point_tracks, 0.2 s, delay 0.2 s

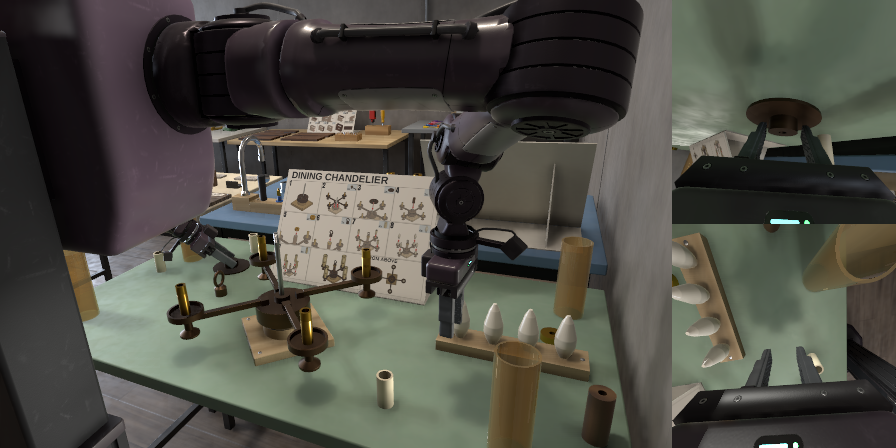R 181 155 711, 5 94 33, -51 31 -80, 34. L -300 100 1284, 71 57 42, -29 -30 91, 49. Base. Camera 1308, -5 -94 -33
0: (452.5, 251.0, 0.672)
1: (455.2, 313.2, 0.733)
2: (444.7, 329.9, 0.689)
10: (194.0, 234.8, 1.234)
11: (228.5, 253.8, 1.315)
12: (230.5, 262.9, 1.253)
base: (0.000, 0.000, 0.000)

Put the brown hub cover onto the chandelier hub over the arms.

0: (452.6, 251.0, 0.672)
1: (455.3, 313.3, 0.733)
2: (444.7, 330.0, 0.689)
10: (193.7, 233.7, 1.233)
11: (228.5, 254.1, 1.305)
12: (229.9, 260.5, 1.261)
